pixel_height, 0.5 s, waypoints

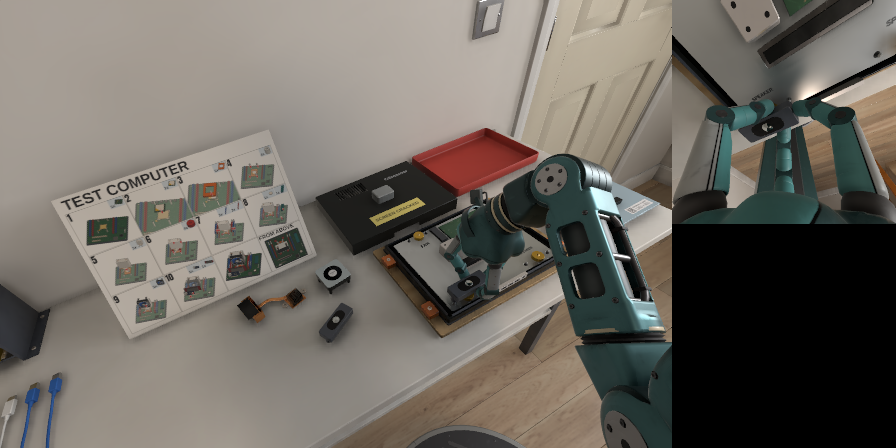R 194 497 362, 1 100 0, 83 -1 -56, 26, tips 0 -23 152, 17 10 151, -19 11 152. Base. Camera 559, -9 67 74, 99 13 0

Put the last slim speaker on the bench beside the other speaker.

R392318081499449502485t500525487i472484481m532482478 B500500500
